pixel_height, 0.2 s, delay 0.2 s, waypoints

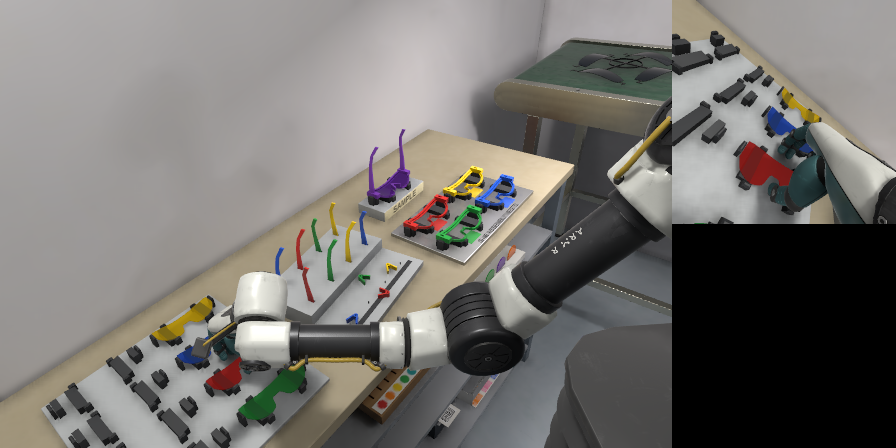R -237 669 568, 0 100 0, -75 0 67, 44, tips 15 17 124, 24 76 126, 6 76 126, -10 40 66, -21 39 59. Base. Camera 697, -5 56 82, 100 9 0

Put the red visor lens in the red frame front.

R236361020500499500498t500503500i500497500m500497500r500500500l501500500 B500501501
